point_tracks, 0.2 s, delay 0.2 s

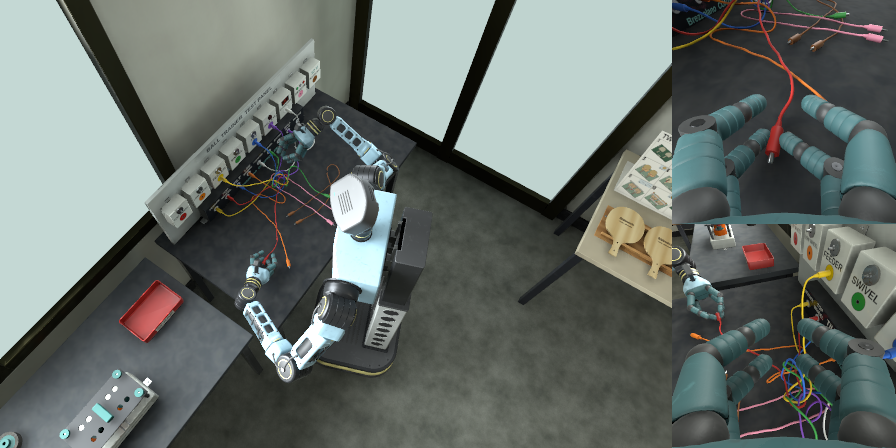R -196 -263 1786, -73 68 11, -61 -71 35, 22, tips 19 -19 131, 19 19 131, -19 19 131, -19 -19 131. L -270 134 1820, 23 -60 77, 96 25 -10, 29, tips 19 22 131, 19 -23 131, -19 -20 133, -19 3 127. Base. Camera 1731, 3 -45 -89
0: (306.5, 132.7, 1.774)
1: (287.0, 158.1, 1.779)
2: (280.7, 150.8, 1.794)
3: (0.019, -0.019, 0.131)
4: (0.019, 0.019, 0.131)
5: (-0.019, 0.019, 0.131)
6: (-0.019, -0.019, 0.131)
10: (254.9, 278.4, 1.728)
11: (272.0, 258.9, 1.818)
12: (260.2, 255.7, 1.823)
13: (0.019, 0.022, 0.131)
14: (0.019, -0.023, 0.131)
15: (-0.019, -0.020, 0.133)
16: (-0.019, 0.003, 0.127)
base: (0.000, 0.000, 0.000)

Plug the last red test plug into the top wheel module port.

0: (306.4, 132.7, 1.774)
1: (286.9, 158.1, 1.779)
2: (280.7, 150.8, 1.794)
10: (252.6, 277.6, 1.756)
11: (273.5, 258.6, 1.833)
12: (262.6, 253.7, 1.841)
13: (0.019, 0.023, 0.132)
15: (-0.021, -0.004, 0.128)
16: (-0.019, -0.009, 0.122)
